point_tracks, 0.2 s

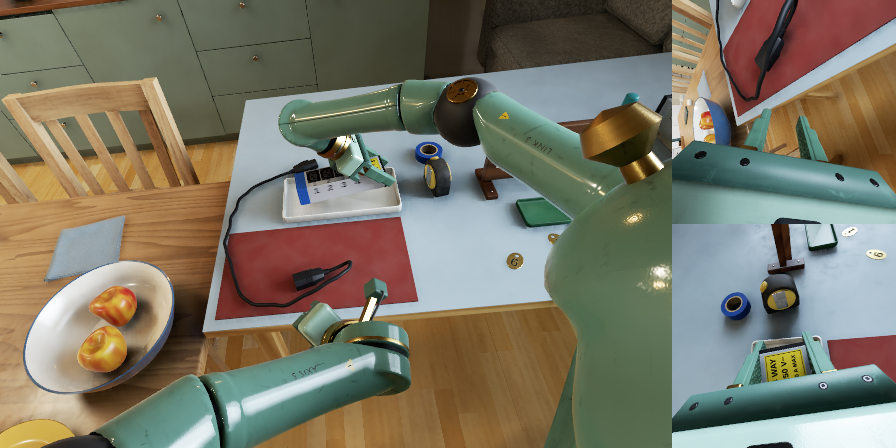R 100 -110 817, 77 32 55, 17 73 -66, 50. L -38 171 631, -39 10 92, 65 74 19, 36. Camera 615, -10 -66 -75
0: (339.0, 144.6, 0.751)
1: (379.3, 159.2, 0.841)
2: (387.9, 180.9, 0.794)
10: (341.3, 344.2, 0.521)
11: (322.5, 342.8, 0.636)
12: (299.1, 318.5, 0.625)

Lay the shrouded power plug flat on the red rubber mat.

0: (339.1, 143.9, 0.750)
1: (379.7, 160.5, 0.837)
2: (387.0, 178.9, 0.797)
10: (342.6, 346.7, 0.519)
11: (323.4, 345.4, 0.634)
12: (299.9, 321.1, 0.623)
